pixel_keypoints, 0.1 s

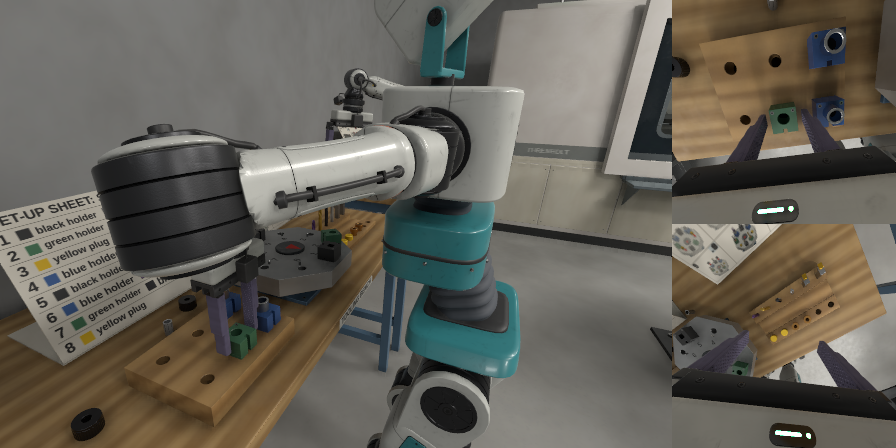R 37 -199 1124, -9 94 33, 90 -7 44, 128. L -176 198 611, -1 94 35, 41 -31 86, 64. Base. Camera 472, 2 -94 -35

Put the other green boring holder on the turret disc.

R514353500 L397582505416649505387690505 B500500500
